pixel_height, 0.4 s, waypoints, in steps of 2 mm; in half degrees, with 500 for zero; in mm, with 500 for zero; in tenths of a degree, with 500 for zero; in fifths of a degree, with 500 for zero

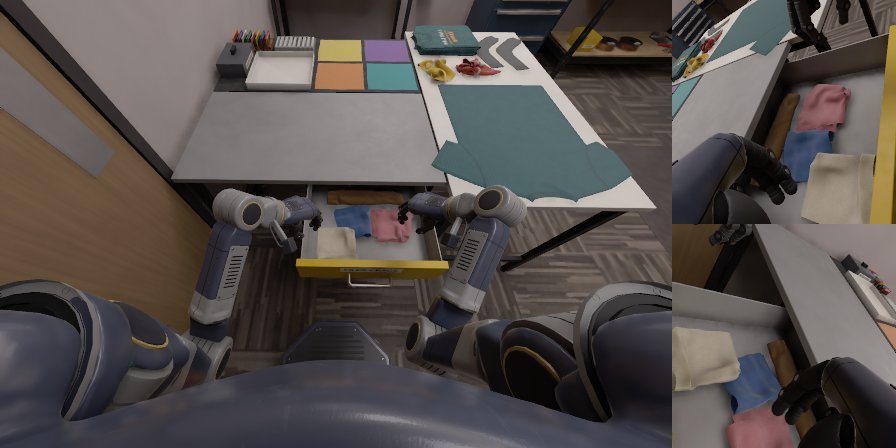R 214 567 323, -2 100 4, -72 -5 69, 35, tips 15 22 124, 23 71 126, 6 72 125, -10 40 66, -22 39 59. L -78 555 300, 1 100 2, -75 2 -67, 27, tips 15 -26 124, 23 -68 126, 6 -68 126, -10 -40 66, -22 -39 60. Base. Head 0 60. Camera 1431, 0 87 50, 100 0 0

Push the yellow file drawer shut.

R395272403527544519499t500500500i500500500m500500500r500500500l500500500 L284239444510473490501m500500500r500500500l500500500 B500500500 E501500
